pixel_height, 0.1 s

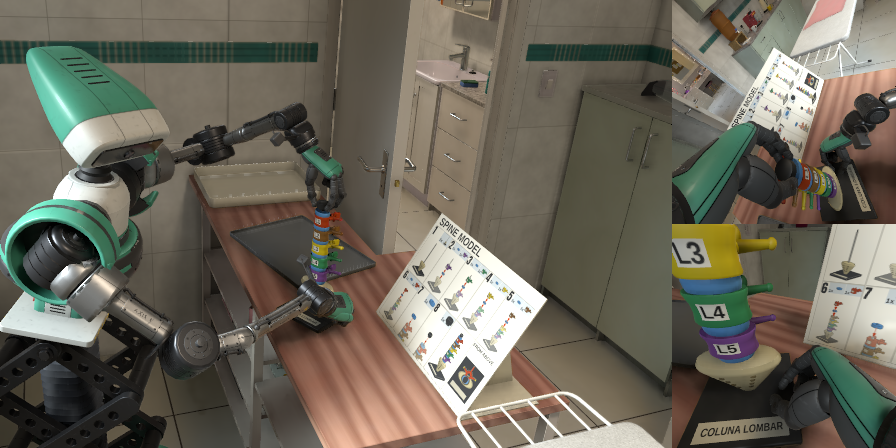R 45 933 1495, -26 81 53, 88 -2 47, 2, tips 20 34 122, 17 59 123, 6 44 73, -10 41 65, -21 39 58. L 15 648 1539, 0 100 1, -92 0 40, 23, tips 15 -27 124, 24 -64 125, 6 -67 125, -10 -43 55, -22 -42 51. Base. Camera 958, 3 41 91, 100 -7 0

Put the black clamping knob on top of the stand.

R325320008498500501510t495493502i498506502m500500499r500500499l500500500 L323203308499513500485t502485496i499507498m500507497r499500500l500500501 B500500500
